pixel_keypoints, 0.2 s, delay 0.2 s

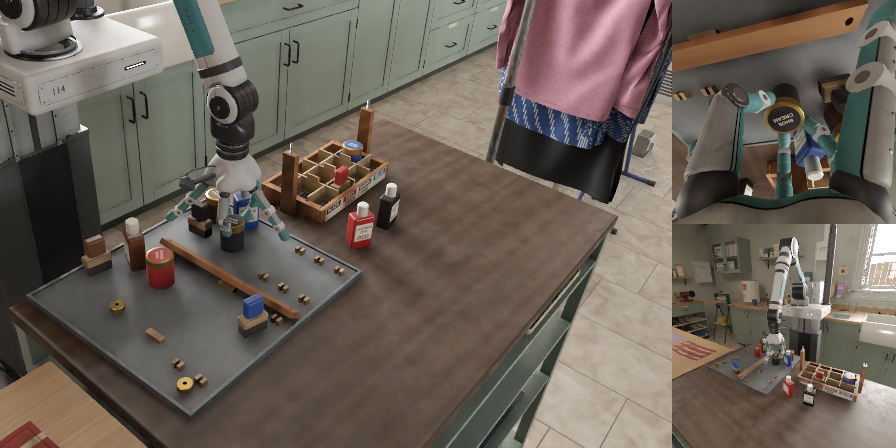R -200 -6 1265, -9 82 57, 18 -55 82, 45, tips 0 -30 147, 110 -36 132, 18 25 147, -18 25 147, -113 -37 129. Base. Camera 1683, 9 -82 -57

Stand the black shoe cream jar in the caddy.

R399363472394458479404438469t500515494i492503507m492490495r506492495l510503508 B500500500
